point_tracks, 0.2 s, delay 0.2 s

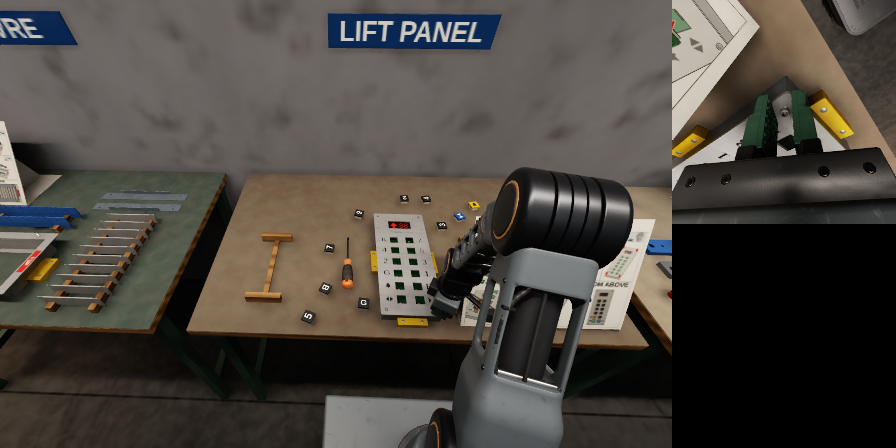R 274 222 769, 0 69 72, -52 62 -59, 18. Base. Camera 758, 0 -70 -72
0: (453.3, 282.8, 0.683)
1: (442.4, 302.4, 0.781)
2: (437.9, 313.8, 0.758)
base: (0.000, 0.000, 0.000)

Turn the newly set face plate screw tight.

0: (453.4, 282.6, 0.684)
1: (436.7, 302.0, 0.782)
2: (443.6, 313.8, 0.758)
